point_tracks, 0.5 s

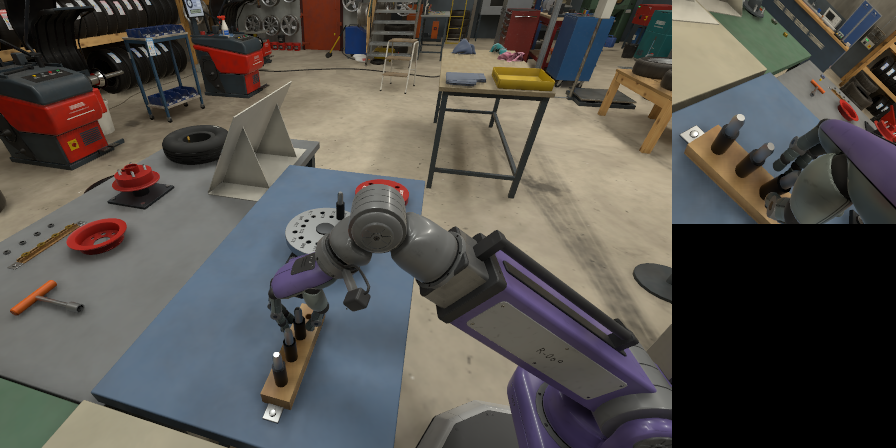R -59 156 523, 1 81 59, -99 -8 13, 21, tips 15 31 122, 24 68 123, 7 64 123, -8 31 78, -18 32 70. Camera 492, -1 -81 -59
0: (291.0, 265.7, 0.453)
1: (310.6, 323.0, 0.520)
2: (285.6, 320.0, 0.526)
3: (0.015, 0.031, 0.122)
4: (0.024, 0.068, 0.123)
5: (0.007, 0.064, 0.123)
6: (-0.008, 0.031, 0.078)
7: (-0.018, 0.032, 0.070)

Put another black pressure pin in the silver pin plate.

0: (291.0, 265.5, 0.452)
1: (308.9, 322.7, 0.520)
2: (287.1, 320.0, 0.525)
3: (0.015, 0.031, 0.121)
4: (0.024, 0.063, 0.123)
5: (0.007, 0.062, 0.122)
6: (-0.008, 0.031, 0.077)
7: (-0.018, 0.032, 0.071)
